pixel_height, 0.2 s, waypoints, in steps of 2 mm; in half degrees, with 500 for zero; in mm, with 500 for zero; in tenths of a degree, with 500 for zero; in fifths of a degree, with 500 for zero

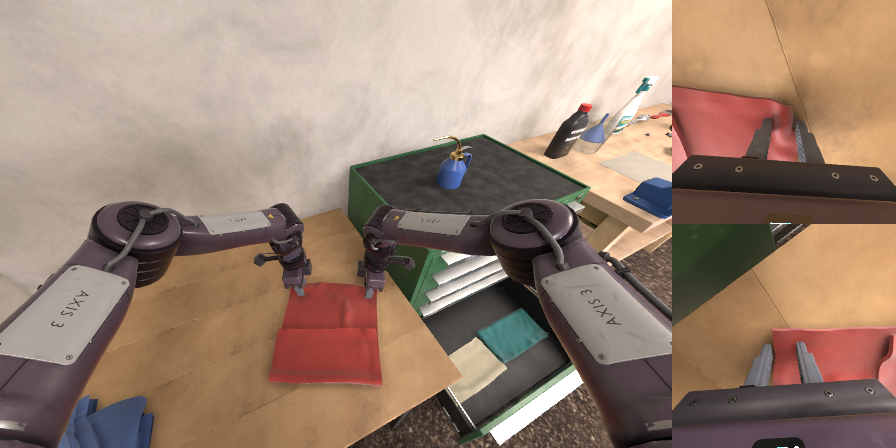R 97 681 438, -8 100 0, -4 0 -100, 30. L -106 682 445, 10 100 0, 3 0 100, 30. Base. Head 0 43. Camera 1477, 0 69 73, 100 0 0

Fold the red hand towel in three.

R367288396500500500497 L300286396500500499497 B500500500
